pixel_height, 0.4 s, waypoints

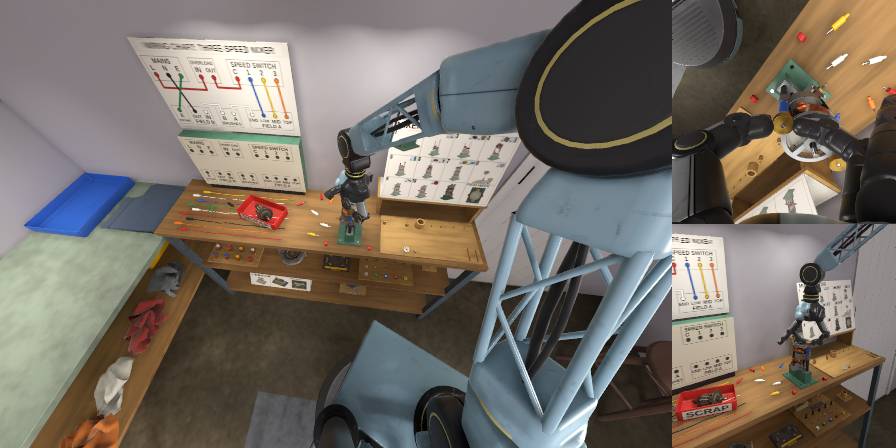R 53 619 497, 0 100 -1, -50 1 87, 20, tips 0 -23 158, 30 114 166, 0 20 160, -30 110 168. Camera 806, 0 81 58, 100 0 0

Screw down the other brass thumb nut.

R350211186500488500499t500499500i500499500r500498501
